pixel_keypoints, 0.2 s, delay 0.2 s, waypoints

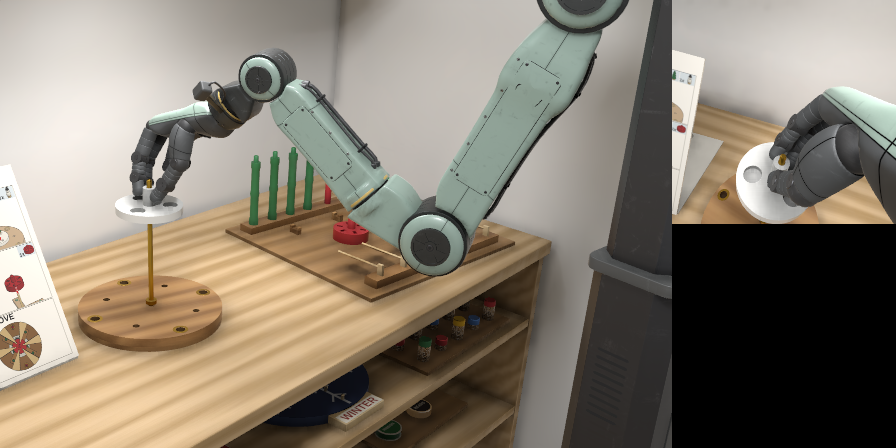R -286 -54 1471, -38 92 9, -71 -35 61, 11, tips 19 40 148, 31 70 150, 8 71 150, -14 52 67. Base. Camera 726, 7 -93 -36

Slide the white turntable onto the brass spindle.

R345412520321521522313514518t502514496i499492498m500493497r500500500 B500500500
